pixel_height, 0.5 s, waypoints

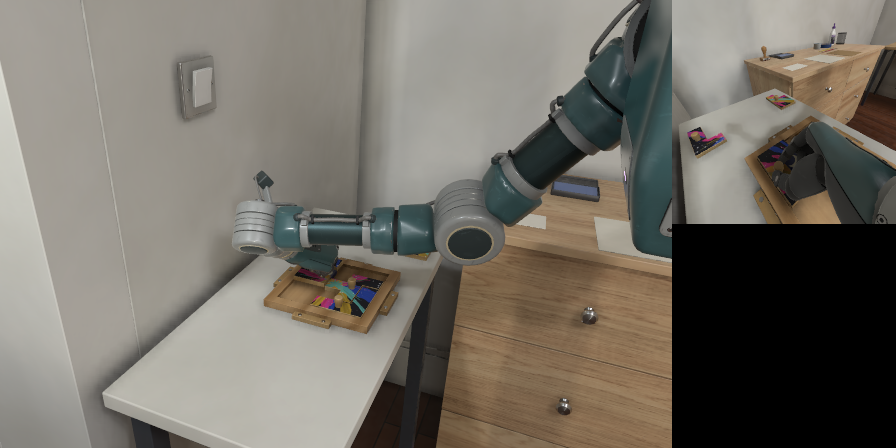R -32 511 901, -9 78 61, 98 -3 18, 3, tips 16 34 124, 16 58 125, 7 45 62, -10 43 56, -22 42 51. Base. Camera 550, 1 43 90, 100 -3 0

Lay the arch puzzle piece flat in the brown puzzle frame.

R311263032500500500498t501506498i501495498m500500501r500500500l501500500 B500500500
